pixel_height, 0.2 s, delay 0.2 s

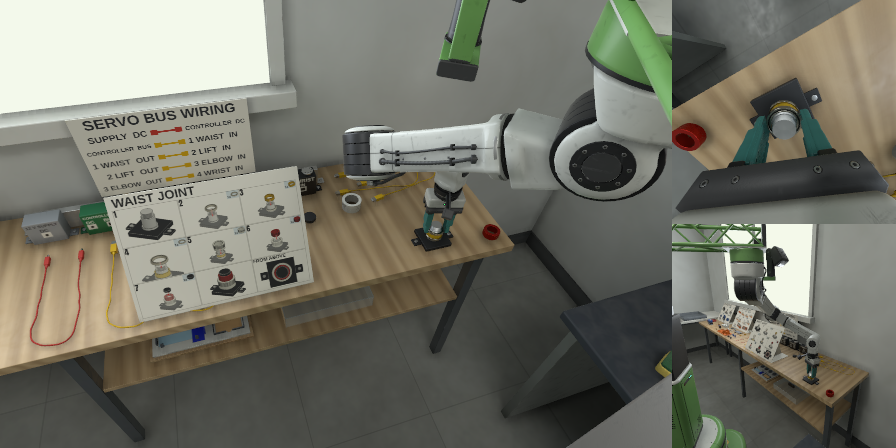R 312 843 804, 0 100 -1, -100 0 -3, 45. Base. Camera 895, 3 72 69, 100 -4 0

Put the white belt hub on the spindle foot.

R435226051500500500515 B500500500
